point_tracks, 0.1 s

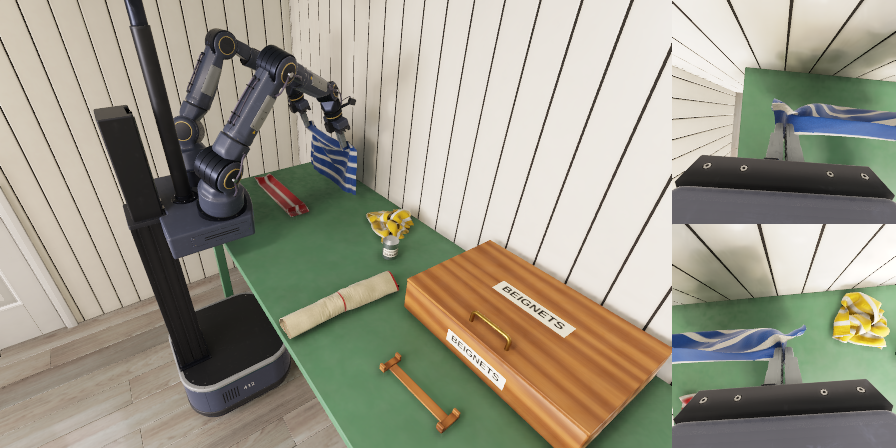R 29 -322 1460, 28 69 67, 53 47 -71, 3. L -136 -465 1681, 28 69 66, 53 46 -71, 3. Base. Camera 794, -1 -84 -55
0: (333.7, 116.3, 1.380)
1: (340.6, 142.0, 1.468)
2: (343.7, 143.7, 1.452)
10: (296.5, 98.5, 1.602)
11: (306.8, 123.1, 1.673)
12: (304.5, 121.8, 1.690)
base: (0.000, 0.000, 0.000)

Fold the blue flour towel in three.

0: (333.9, 119.1, 1.387)
1: (340.4, 144.8, 1.474)
2: (343.6, 146.6, 1.457)
10: (296.8, 101.1, 1.608)
11: (306.7, 125.7, 1.679)
12: (304.4, 124.3, 1.696)
